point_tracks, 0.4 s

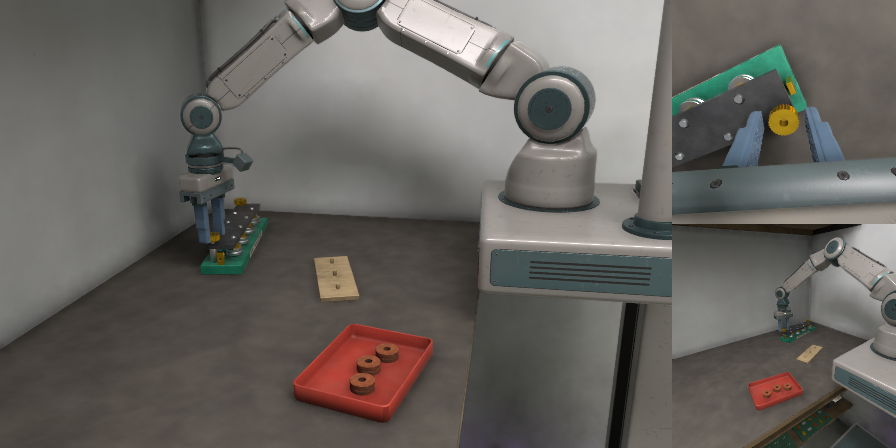R -235 16 1187, 3 95 32, -39 30 -87, 38. Base. Camera 1252, -3 -95 -31
0: (205.0, 169.7, 1.149)
1: (219.4, 226.7, 1.212)
2: (202.1, 236.4, 1.161)
base: (0.000, 0.000, 0.000)

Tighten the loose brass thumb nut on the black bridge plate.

0: (204.8, 169.5, 1.149)
1: (213.6, 229.6, 1.196)
2: (208.0, 233.0, 1.178)
